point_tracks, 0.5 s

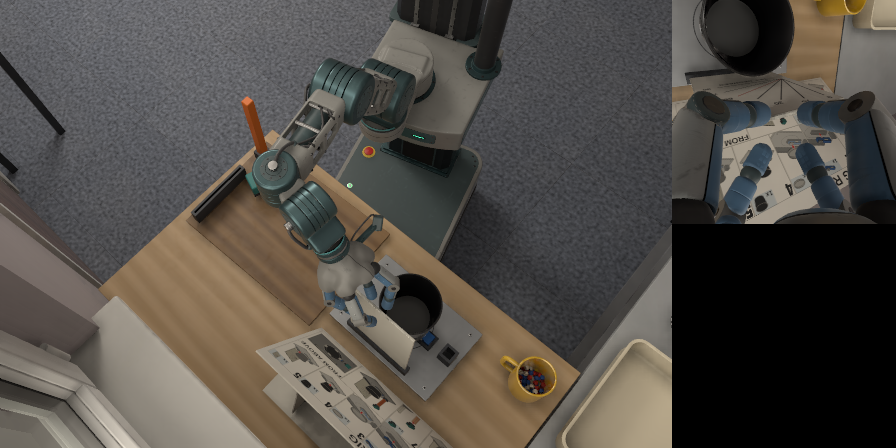R 63 151 1140, 41 66 63, -6 70 -71, 40, tips 0 -29 157, 30 0 157, 0 30 158, -30 0 158. Base. Camera 1405, -5 -41 -91
0: (343.0, 264.4, 1.065)
1: (369.4, 291.9, 1.161)
2: (368.8, 318.0, 1.119)
3: (0.000, -0.029, 0.157)
4: (0.030, 0.000, 0.157)
5: (0.000, 0.030, 0.158)
6: (-0.030, 0.000, 0.158)
base: (0.000, 0.000, 0.000)

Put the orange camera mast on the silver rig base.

0: (346.2, 244.7, 1.051)
1: (361.5, 274.3, 1.156)
2: (363.5, 302.1, 1.109)
3: (0.000, -0.032, 0.157)
4: (0.033, 0.000, 0.157)
5: (0.000, 0.033, 0.158)
6: (-0.032, 0.000, 0.158)
